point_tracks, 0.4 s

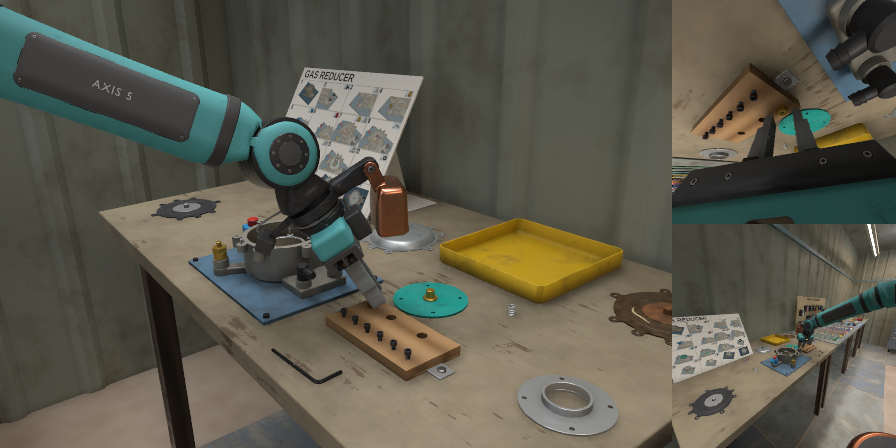R 49 90 772, 54 78 33, -9 -34 94, 25. Base. Camera 383, -5 -94 -34
0: (323.0, 220.1, 0.733)
1: (374.7, 298.3, 0.751)
2: (369.7, 283.1, 0.793)
base: (0.000, 0.000, 0.000)

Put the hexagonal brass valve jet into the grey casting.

0: (323.1, 221.2, 0.733)
1: (374.5, 298.2, 0.754)
2: (370.2, 285.0, 0.791)
